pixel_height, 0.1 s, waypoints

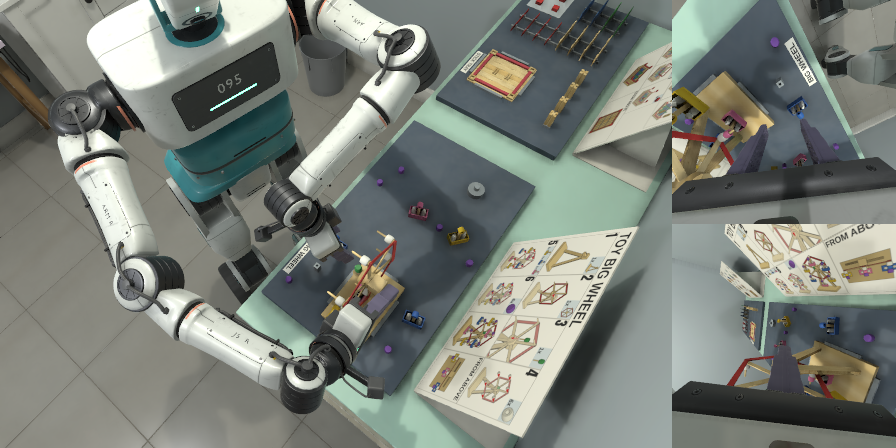R 60 786 263, 54 50 68, -31 87 -39, 0. L -34 860 399, 29 95 15, -42 -1 91, 60. Base. Camera 972, -4 89 46, 100 5 0

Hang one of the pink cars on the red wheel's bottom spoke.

R389292186500500499500 L336237101504466495500 B500500500
